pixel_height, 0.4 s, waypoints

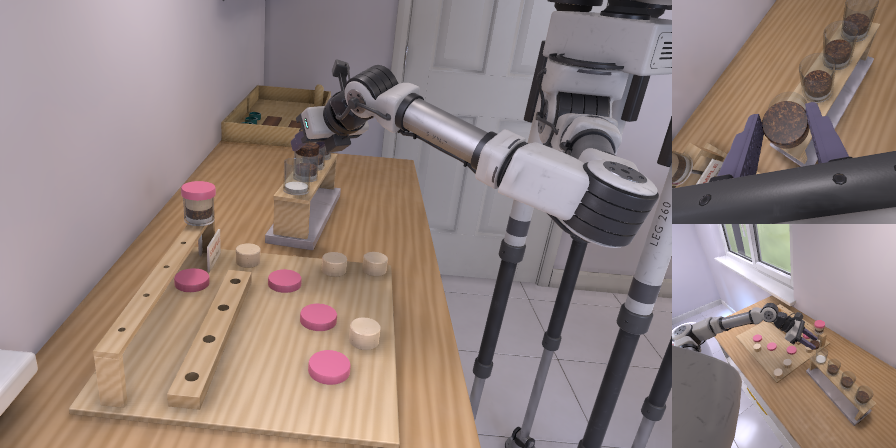R -28 298 1000, -42 59 69, 85 0 52, 42. Base. Camera 515, 3 42 91, 100 -7 0

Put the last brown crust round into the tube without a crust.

R305144209500500500494 B501500500
